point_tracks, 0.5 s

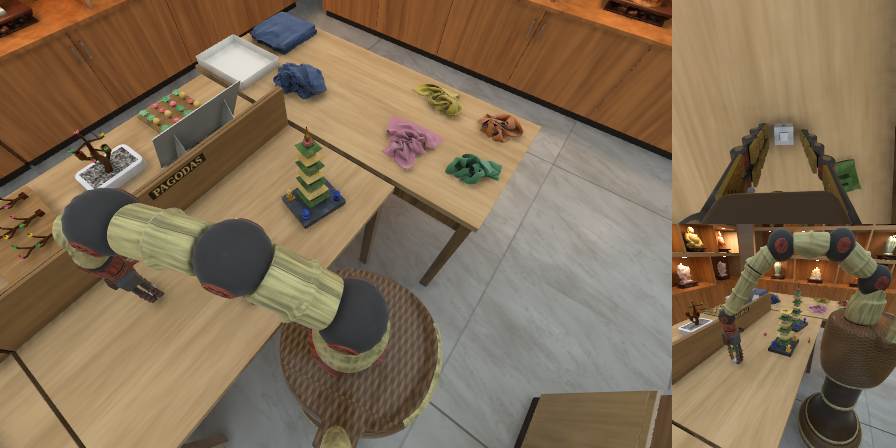R -629 222 1042, 0 50 87, -72 -60 35, 51. Base. Camera 1832, 1 -50 -87
0: (128.7, 276.3, 0.938)
1: (154.8, 295.7, 1.030)
2: (144.2, 281.7, 1.055)
base: (0.000, 0.000, 0.000)

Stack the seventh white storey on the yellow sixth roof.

0: (129.6, 276.9, 0.942)
1: (153.1, 293.1, 1.039)
2: (147.0, 285.2, 1.053)
